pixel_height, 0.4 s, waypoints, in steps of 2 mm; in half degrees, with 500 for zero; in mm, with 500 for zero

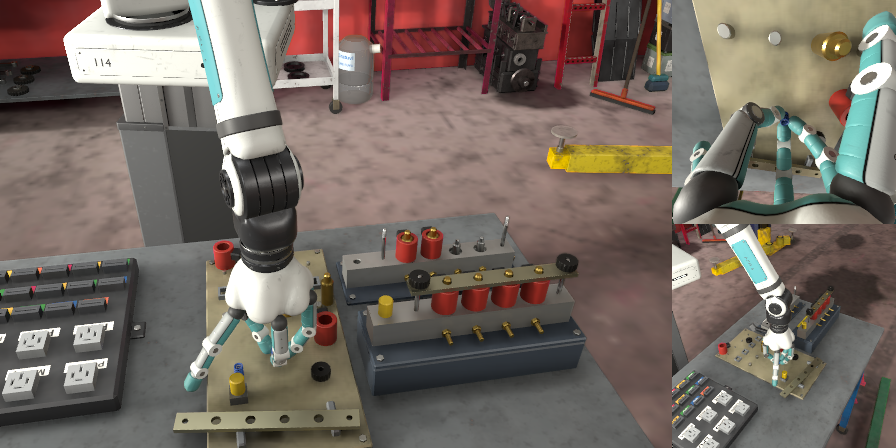R -75 588 551, 0 100 0, 79 0 -61, 8, tips 0 -12 147, 107 -35 134, 8 10 147, -7 9 147, -107 -35 134. Camera 1477, 0 58 82, 100 -1 0

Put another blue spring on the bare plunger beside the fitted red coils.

R284310473500501500492t500505498i496501503m497497498r502498498l505501504
